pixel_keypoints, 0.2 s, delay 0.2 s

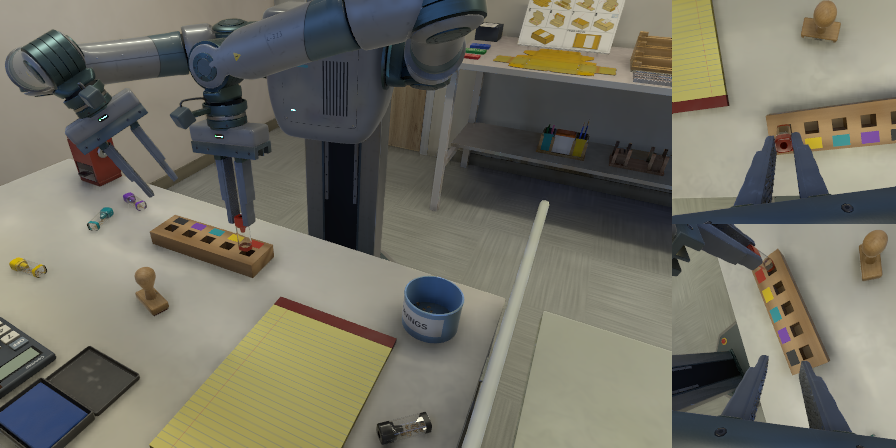R -339 -81 864, 43 71 56, -77 61 -17, 42. L -169 -13 802, 4 90 44, -90 -16 41, 21. Base. Camera 531, 1 -84 -54

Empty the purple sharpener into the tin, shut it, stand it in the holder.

R274347617312418612285436591 L396391501400487496409490507 B500500500
